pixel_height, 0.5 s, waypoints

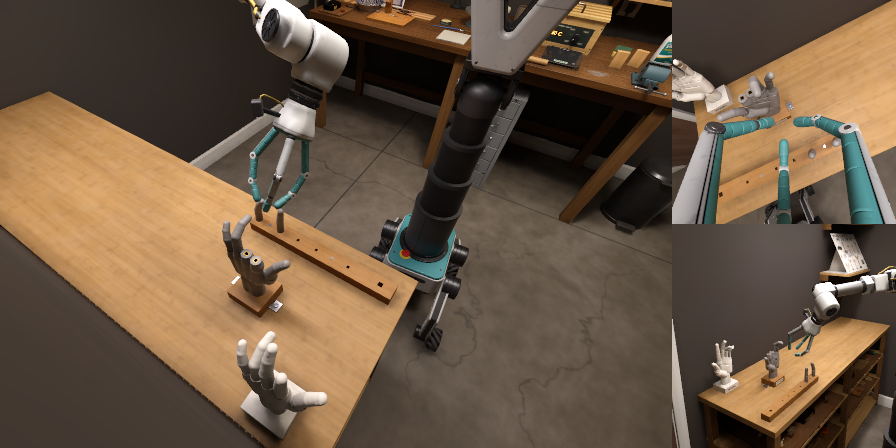R -123 461 449, -36 83 -43, -10 43 90, 34, tips 0 -23 199, 20 12 199, -20 11 199. Base. Camera 653, 3 76 65, 100 -3 0

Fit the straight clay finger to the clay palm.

R271199177547430532500t500500500i500500500m500501500 B500501500
